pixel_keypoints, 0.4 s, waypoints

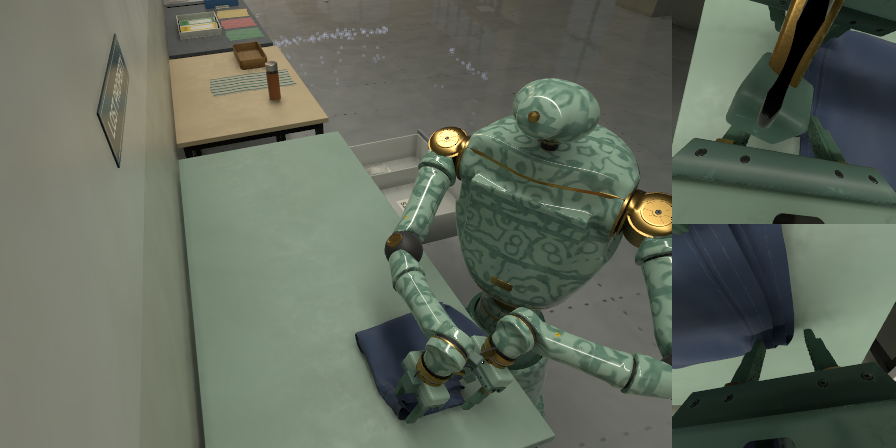R 152 394 987, -32 75 57, 29 65 -70, 54. L 276 369 1012, -46 74 48, -28 -64 71, 67. Base. Camera 1791, -3 -78 -63

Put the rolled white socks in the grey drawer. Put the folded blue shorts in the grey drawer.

R592724505562747504575794504 L654699505612721504630774504 B500500500
